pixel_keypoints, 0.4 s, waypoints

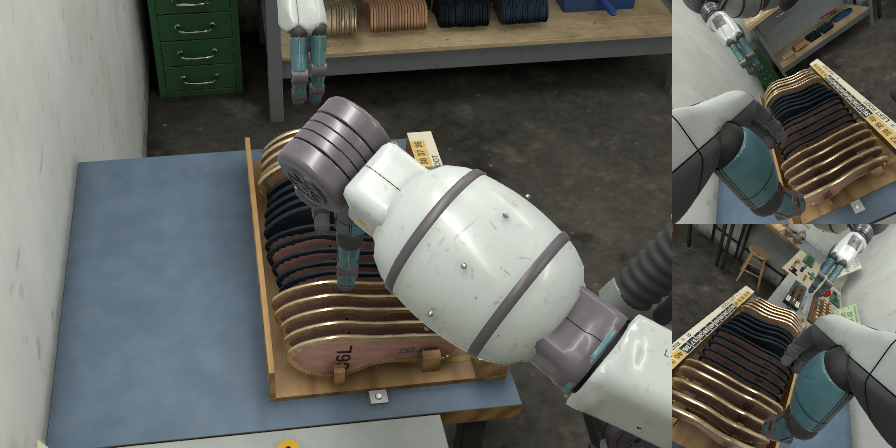R -45 -223 1437, -1 76 65, 14 65 -75, 78, tips 21 9 154, 30 107 155, 5 107 155. L 5 26 1138, 0 76 65, 13 65 -75, 78, tips 21 -9 153, 30 -107 155, 5 -107 155. Base. Camera 993, 1 -75 -66

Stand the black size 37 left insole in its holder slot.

R464138522462214522470266521t500500500i500500500m500500500 L503409500509575498497489501t500500500i500500500m500500500 B500500500
